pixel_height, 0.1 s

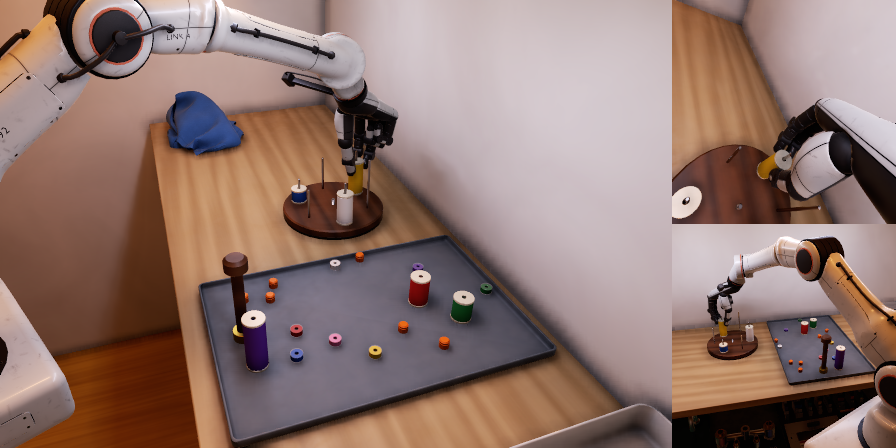R 49 506 1068, 0 100 0, 48 0 88, 25, tips 22 44 177, 34 90 178, 9 89 178, -15 60 80, -31 59 73. Base. Camera 603, 0 53 85, 100 -1 0

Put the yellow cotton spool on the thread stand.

R355162097500500500486t500503499i500498499m500498500r500500500l501500500 B500500500
